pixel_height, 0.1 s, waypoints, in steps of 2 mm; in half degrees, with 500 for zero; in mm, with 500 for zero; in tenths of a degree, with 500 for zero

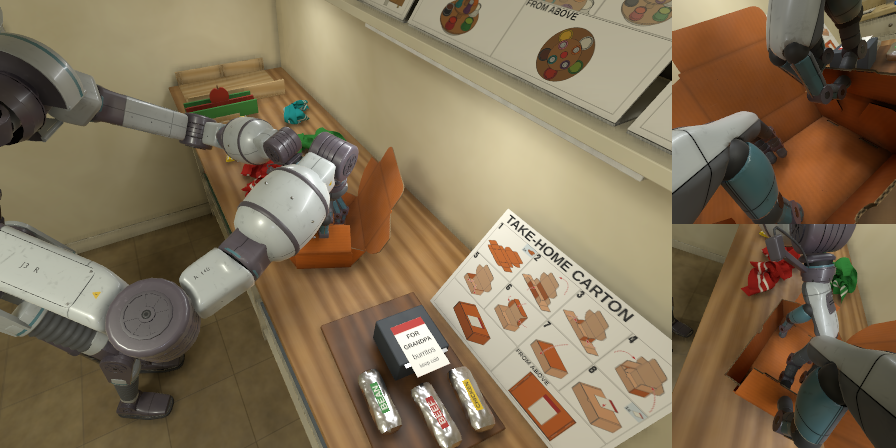R -20 684 646, 2 90 -43, -5 43 90, 0, tips 26 45 133, 32 64 136, 8 55 78. L -32 773 788, 0 98 -22, -98 4 20, 72, tips 22 -12 154, 30 -104 155, 6 -105 155. Base. Camera 1659, 1 70 71, 100 -2 0

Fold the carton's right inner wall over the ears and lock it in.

R324235487501500501500t500499500i499500500m500500500 L320225433499500497507t493508499i500499500m500500501 B500500500
